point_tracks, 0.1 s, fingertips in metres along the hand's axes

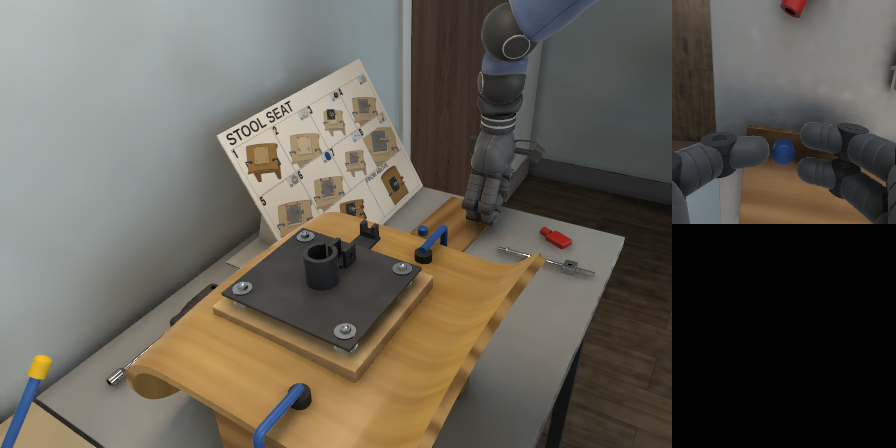R 299 -21 1121, 7 84 54, -56 48 -68, 22, tips 0 -23 159, 15 22 160, -15 22 160. Base. Camera 625, -7 -84 -54
0: (493.9, 156.4, 1.056)
1: (493.0, 207.0, 1.135)
2: (484.8, 217.3, 1.107)
3 thumb: (0.000, -0.023, 0.159)
4 index: (0.015, 0.022, 0.160)
5 middle: (-0.015, 0.022, 0.160)
base: (0.000, 0.000, 0.000)

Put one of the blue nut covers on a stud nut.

0: (493.8, 156.3, 1.056)
1: (491.9, 208.3, 1.131)
2: (485.9, 215.7, 1.111)
3 thumb: (0.000, -0.016, 0.159)
4 index: (0.015, 0.017, 0.160)
5 middle: (-0.015, 0.017, 0.160)
